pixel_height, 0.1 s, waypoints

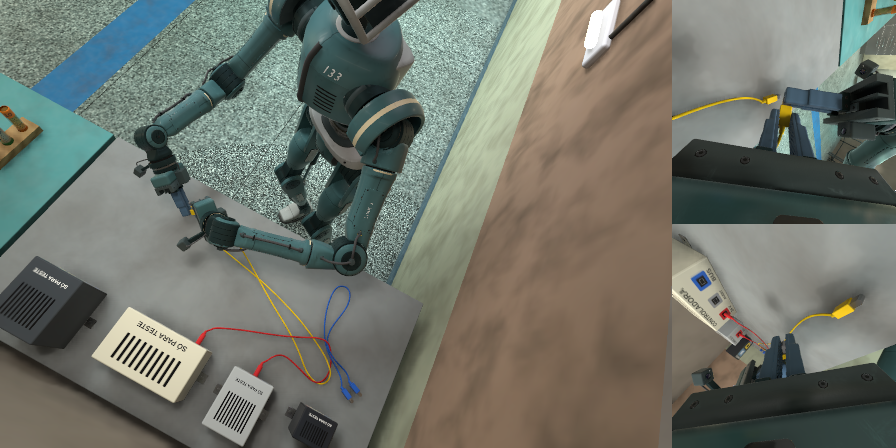R -242 995 420, 38 67 -64, 12 65 75, 7. L -207 984 414, -46 71 52, -31 -69 66, 15. Base. Camera 1091, 17 91 38, 98 -18 0

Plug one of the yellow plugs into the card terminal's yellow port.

R185209095500500500510 L197211107500499500486 B500500500
